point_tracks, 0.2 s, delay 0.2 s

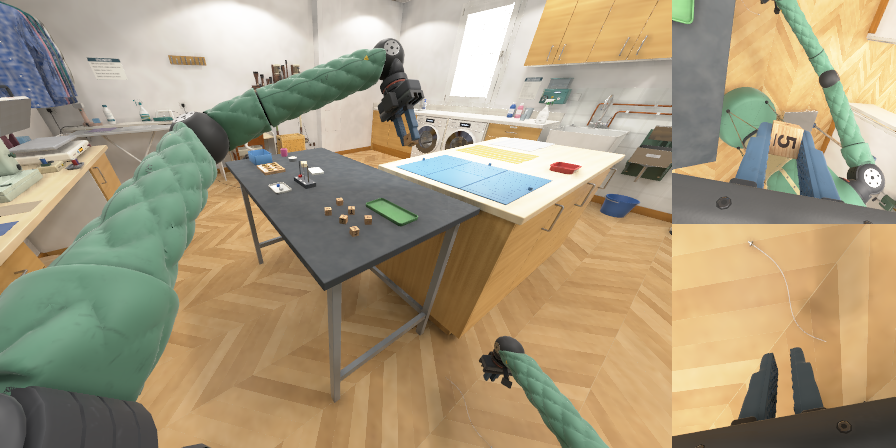R 638 638 933, 1 85 52, -99 -6 12, 14. L 191 -222 580, 29 96 2, 47 -13 -87, 24. Camera 1310, 0 -85 -52
0: (499.1, 360.9, 0.870)
1: (492.7, 376.9, 0.931)
2: (483.9, 375.7, 0.935)
10: (395.5, 92.4, 0.578)
11: (415.5, 133.1, 0.560)
12: (402.5, 141.0, 0.599)

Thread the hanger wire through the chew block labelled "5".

0: (494.9, 366.6, 0.893)
1: (489.0, 381.8, 0.953)
2: (480.4, 380.6, 0.957)
10: (393.1, 110.8, 0.599)
11: (408.7, 152.5, 0.593)
12: (403.1, 155.4, 0.610)
